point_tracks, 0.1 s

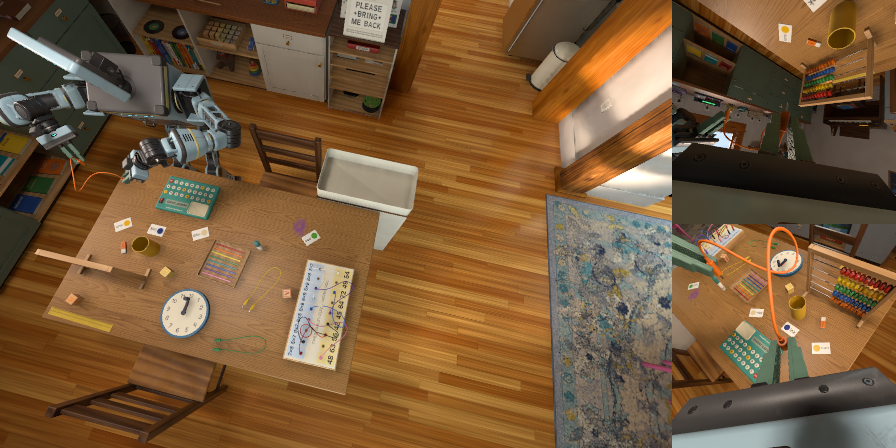R -1037 -260 1134, 39 78 48, -81 54 -23, 12. L -829 -179 1108, -80 42 43, 30 90 -32, 12. Base. Camera 1417, 4 -34 -94
0: (52.5, 130.7, 1.075)
1: (82.4, 156.8, 1.137)
2: (74.4, 160.7, 1.130)
10: (140.4, 162.1, 1.057)
11: (125.6, 181.2, 1.103)
12: (125.1, 174.4, 1.114)
base: (0.000, 0.000, 0.000)

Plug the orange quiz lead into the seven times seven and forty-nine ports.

0: (52.4, 130.5, 1.075)
1: (81.1, 157.2, 1.136)
2: (76.1, 159.7, 1.131)
10: (140.5, 162.4, 1.057)
11: (125.3, 180.0, 1.105)
12: (124.9, 175.7, 1.111)
